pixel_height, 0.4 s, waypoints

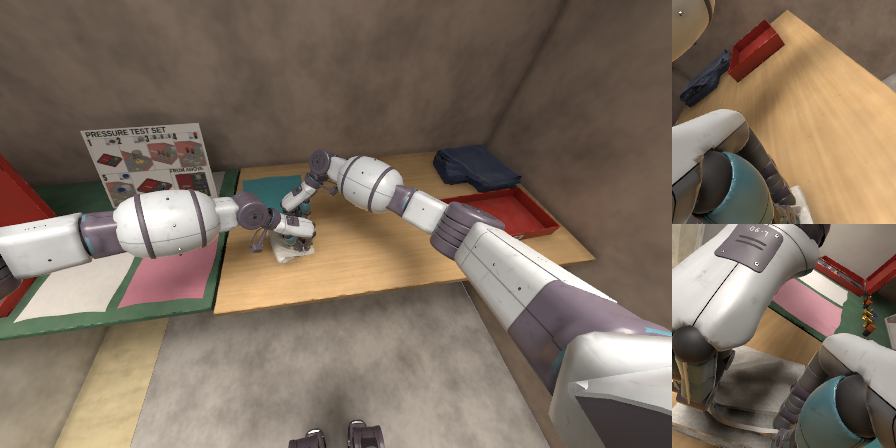R -138 656 546, 0 100 -9, -96 -3 -27, 0, tips 20 47 153, 25 67 156, 9 55 82. L -111 661 448, 1 99 10, -96 4 -27, 0, tips 22 -44 154, 25 -65 155, 9 -56 78. Base. Camera 699, 0 77 64, 100 0 0

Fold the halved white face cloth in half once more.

R299223044500500500516t502485500i497516499m500499509 L303246038t501482494i502517494m500500500 B500500500
